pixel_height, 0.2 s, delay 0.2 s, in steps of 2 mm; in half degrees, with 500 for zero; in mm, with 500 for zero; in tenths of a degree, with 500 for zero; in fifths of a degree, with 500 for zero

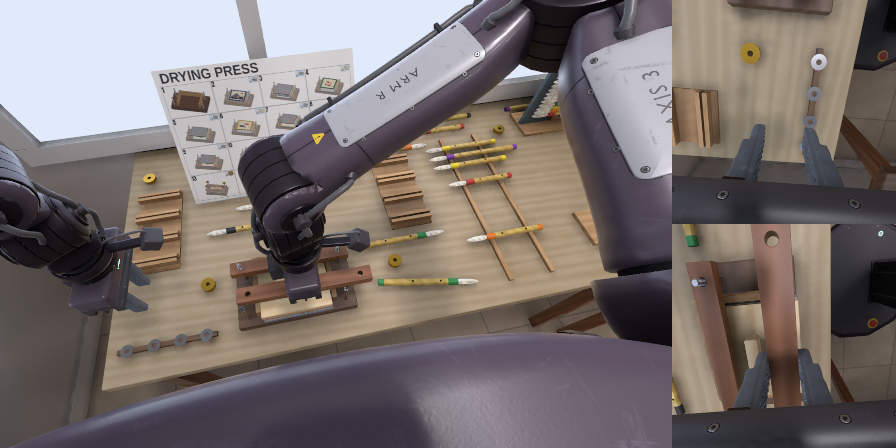R -52 539 201, 0 100 0, 20 0 -98, 25. L -322 524 179, 0 100 0, 20 0 -98, 35. Base. Head -12 59. Camera 1456, 0 86 51, 100 0 0

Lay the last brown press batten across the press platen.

R304282459500500500475 L139292466500500500500 B496529501 E501499
